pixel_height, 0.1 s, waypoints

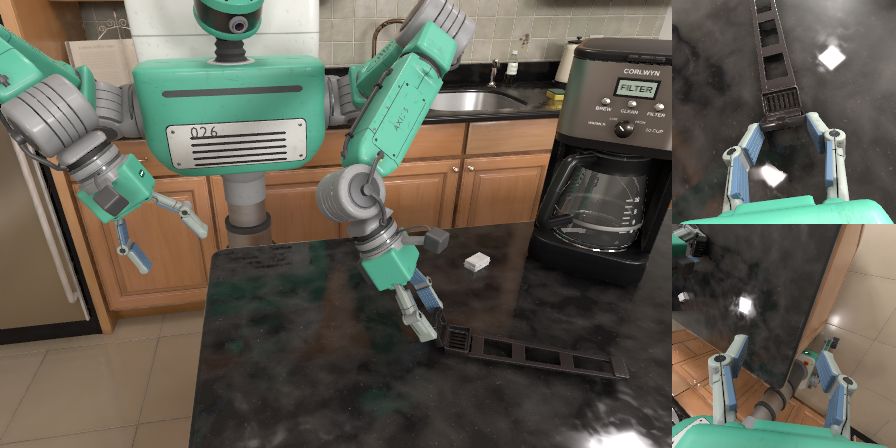R -229 324 536, 47 88 8, -86 48 -19, 81. L 136 424 504, 54 82 -19, -33 0 -94, 53. Base. Camera 460, 0 47 88, 100 0 0

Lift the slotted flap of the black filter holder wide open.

R173247136500500500501 L445324036500479499496 B500500500
